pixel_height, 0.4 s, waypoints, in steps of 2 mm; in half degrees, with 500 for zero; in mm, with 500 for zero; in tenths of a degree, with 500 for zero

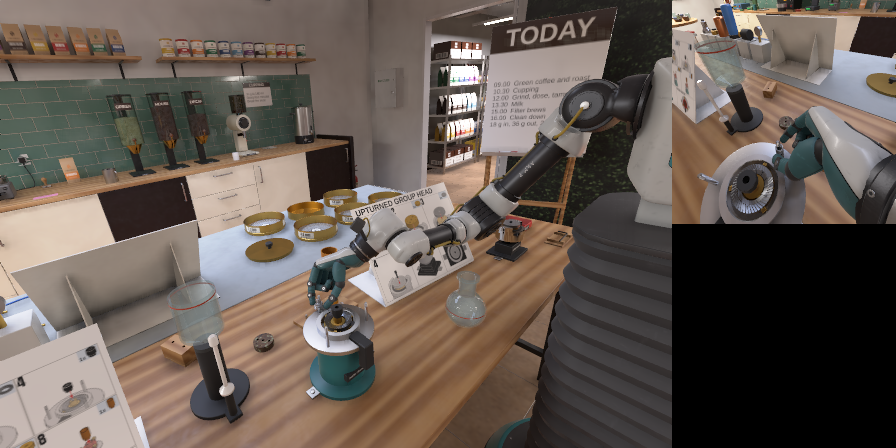R -66 424 590, -32 79 -53, -85 0 52, 11, tips 15 29 123, 15 67 126, 6 44 73, -10 40 65, -21 39 58. Base. Camera 1380, -3 37 93, 100 7 0

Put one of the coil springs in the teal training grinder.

R326287486501505499506t499495502i500500500m500500501r500500500l501500500 B500500500
